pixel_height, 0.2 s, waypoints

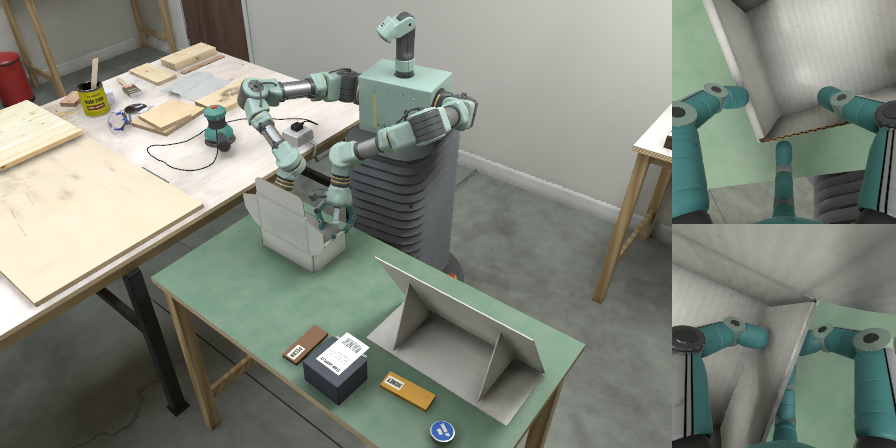R -270 1200 1501, -35 84 -41, -71 4 70, 20, tips 0 -23 132, 12 8 129, -13 10 130. L -60 1163 1447, -17 93 -32, -86 2 51, 68, tips 0 42 144, 37 -22 143, -36 -21 144. Base. Camera 1236, -3 62 79, 100 4 0

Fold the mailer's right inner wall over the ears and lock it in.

R269231036500500500481t500505498i495495498m505495497 L334234055506500498485t500501500i490503503m500500500 B500500500
